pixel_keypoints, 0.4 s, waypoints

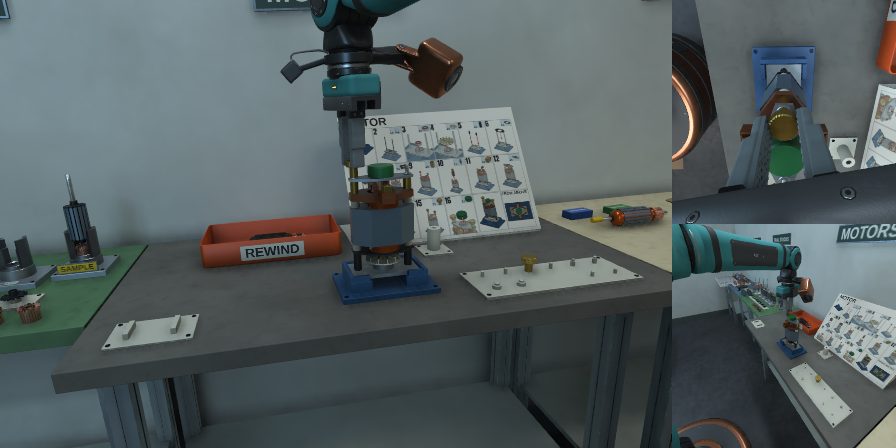R 26 -101 682, 6 96 28, -37 -24 90, 23. Base. Camera 313, -6 -96 -28

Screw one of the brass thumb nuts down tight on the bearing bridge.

R512280500522404493509399507 B500500500
